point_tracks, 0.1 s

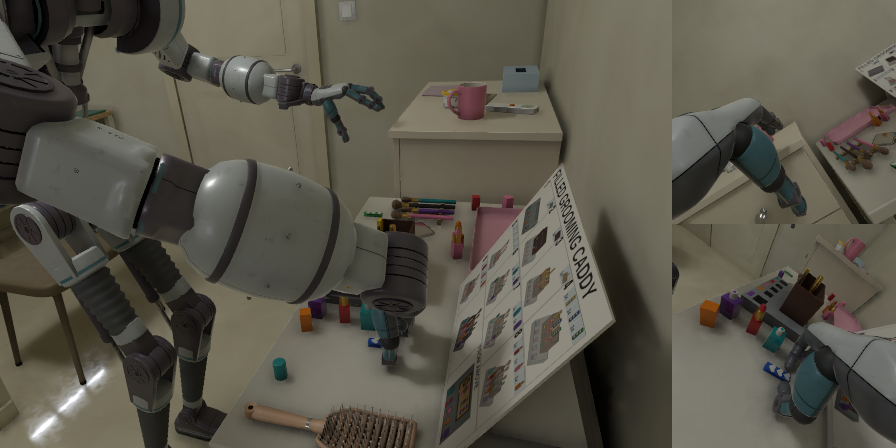R 98 208 771, 6 90 44, 27 -44 86, 13, tips 24 35 134, 26 81 135, 9 55 92. L 72 -301 1348, 67 74 7, -63 52 58, 119, tips 22 14 152, 30 -130 154, 6 -130 154. Base. Camera 528, -7 -90 -44
0: (392.7, 286.7, 0.718)
1: (391.8, 353.0, 0.757)
2: (394.9, 340.1, 0.785)
3: (0.024, 0.035, 0.134)
4: (0.026, 0.081, 0.135)
5: (0.009, 0.055, 0.092)
10: (332.3, 89.8, 1.340)
11: (344.4, 135.6, 1.389)
12: (375.6, 105.1, 1.308)
13: (0.022, 0.014, 0.152)
14: (0.030, -0.130, 0.154)
15: (0.006, -0.130, 0.154)
base: (0.000, 0.000, 0.000)

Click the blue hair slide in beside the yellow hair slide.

0: (392.9, 288.2, 0.719)
1: (392.0, 354.4, 0.757)
2: (395.2, 341.4, 0.785)
4: (0.026, 0.082, 0.135)
10: (332.3, 89.6, 1.340)
11: (344.4, 135.4, 1.388)
12: (375.6, 104.8, 1.307)
